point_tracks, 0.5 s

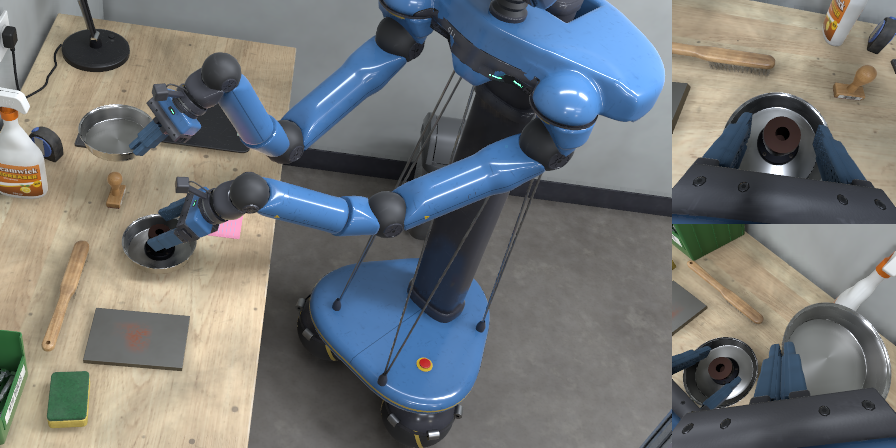R -384 -150 1627, -75 61 25, -59 -79 16, 4. L -351 9 1676, -84 31 45, 11 -71 69, 74. Camera 1344, 15 -68 -72
0: (181.8, 106.7, 1.597)
1: (141.8, 151.0, 1.625)
2: (135.0, 141.4, 1.629)
10: (206.7, 208.8, 1.622)
11: (166.6, 211.2, 1.708)
12: (154.7, 244.7, 1.643)

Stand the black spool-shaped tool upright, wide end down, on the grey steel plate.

0: (182.3, 106.5, 1.597)
1: (141.5, 149.8, 1.625)
2: (135.8, 141.7, 1.628)
10: (201.9, 214.4, 1.635)
11: (159.8, 223.6, 1.707)
12: (153.1, 242.9, 1.670)
